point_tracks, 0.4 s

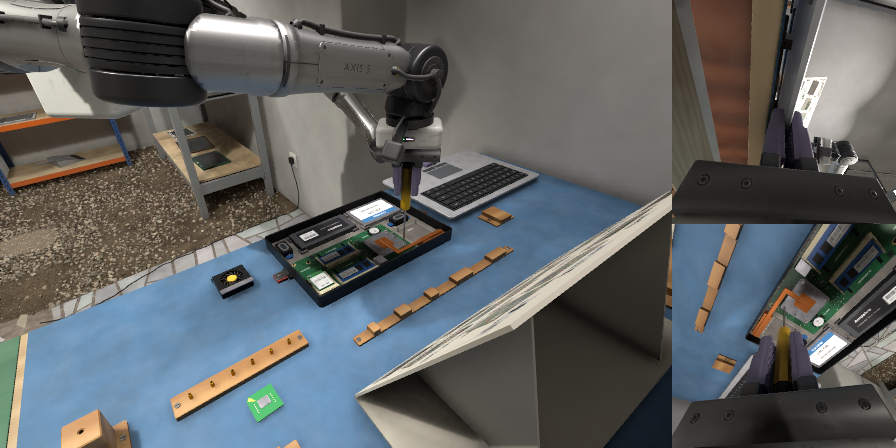R 116 -65 586, 6 84 54, -98 -5 20, 16. L 244 -154 942, 55 42 -72, -6 -84 -54, 5. Base. Camera 406, -7 -84 -54
0: (408.9, 109.7, 0.522)
1: (416.6, 183.8, 0.583)
2: (394.3, 183.2, 0.590)
10: (396.6, 152.1, 1.029)
11: (427.6, 160.4, 0.936)
12: (426.9, 169.0, 0.949)
base: (0.000, 0.000, 0.000)

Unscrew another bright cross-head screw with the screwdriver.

0: (409.5, 112.2, 0.525)
1: (409.9, 183.0, 0.595)
2: (402.3, 187.3, 0.584)
10: (396.6, 152.2, 1.029)
11: (427.5, 161.1, 0.937)
12: (427.0, 168.1, 0.948)
